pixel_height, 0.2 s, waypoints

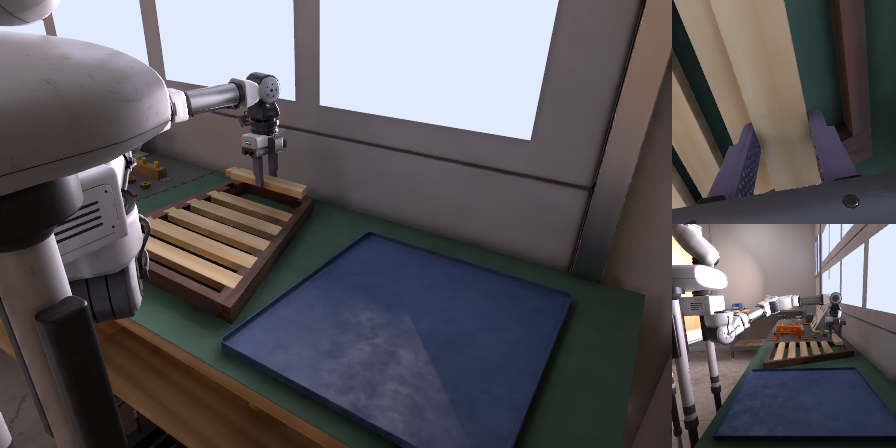R -168 430 1125, 0 100 0, 56 1 83, 39. Base. Camera 525, 1 44 90, 100 -2 0

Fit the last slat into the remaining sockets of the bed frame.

R264178092499500501489
